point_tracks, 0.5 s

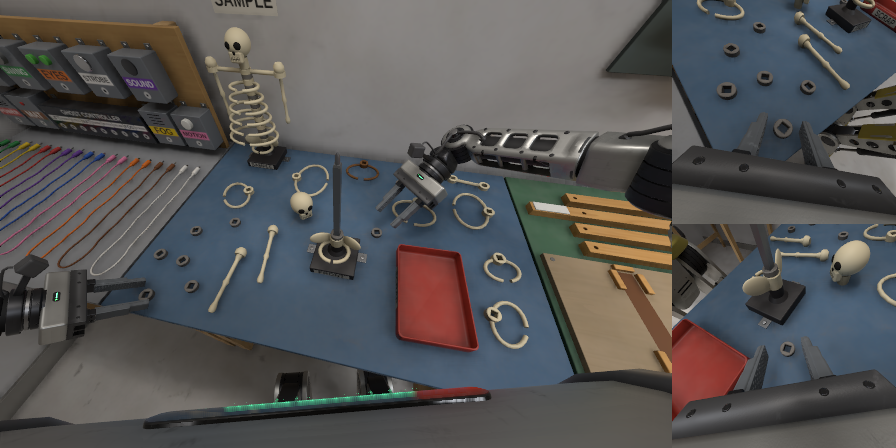R 124 -22 530, -66 70 28, -50 -69 53, 47. L -402 142 458, 64 5 77, 55 66 -50, 45. Base. Head -4 53. Camera 472, 0 -60 -80
0: (426.8, 175.4, 0.497)
1: (396.5, 223.4, 0.513)
2: (378.9, 204.6, 0.548)
10: (41.7, 306.4, 0.366)
11: (140.0, 306.1, 0.442)
12: (136.5, 280.1, 0.474)
base: (0.000, 0.000, 0.000)
head: (-0.065, 0.921)

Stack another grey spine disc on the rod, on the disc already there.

0: (426.8, 175.4, 0.496)
1: (396.5, 223.4, 0.513)
2: (378.9, 204.6, 0.548)
10: (44.1, 307.0, 0.368)
11: (140.4, 297.8, 0.454)
12: (138.9, 287.9, 0.467)
head: (-0.065, 0.920)
